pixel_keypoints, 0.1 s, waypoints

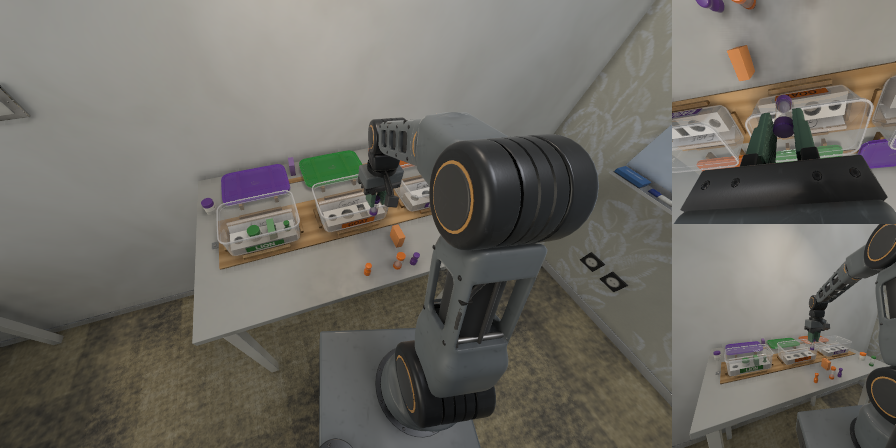R 108 -69 673, 0 61 79, -95 24 -19, 23. Base. Head -2 52. Camera 642, 0 -61 -79

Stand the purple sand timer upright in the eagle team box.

R576370526571426520559429523 B500500499 E499500
